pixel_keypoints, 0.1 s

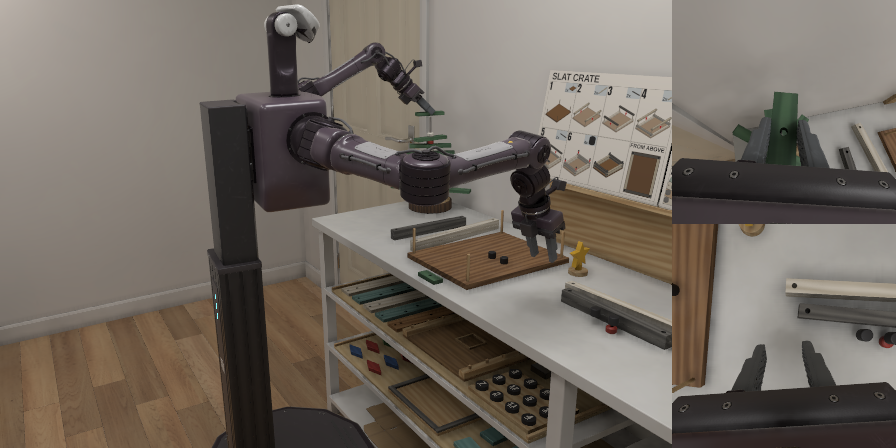R 493 70 1482, 30 82 48, 61 22 -76, 40. L 332 -406 2221, 72 61 33, 18 29 -94, 29. Base. Camera 668, -4 -95 -30

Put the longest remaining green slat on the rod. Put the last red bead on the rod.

R697480500 L570296503593330509591330497 B500500500
